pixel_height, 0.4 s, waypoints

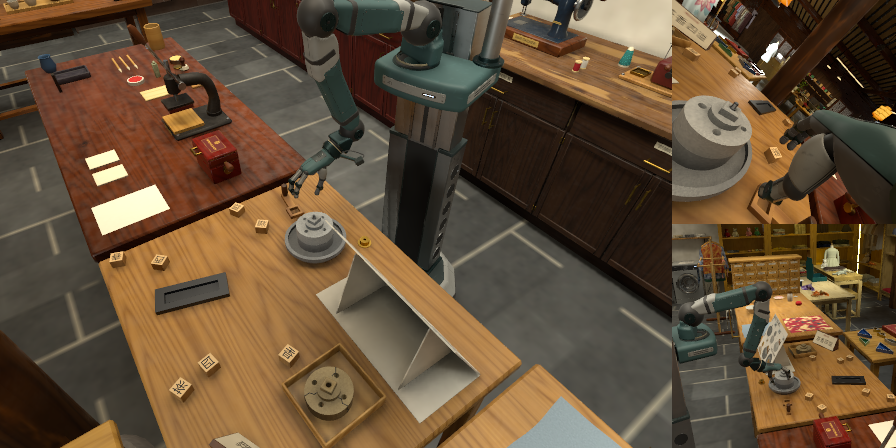R -102 841 1006, -29 94 -19, -79 -35 -51, 64, tips 15 7 125, 22 86 126, 4 87 125. Base. Camera 958, -1 70 72, 100 1 0

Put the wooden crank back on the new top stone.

R302194066512513483501t500500500i500500500m500500500 B500500500
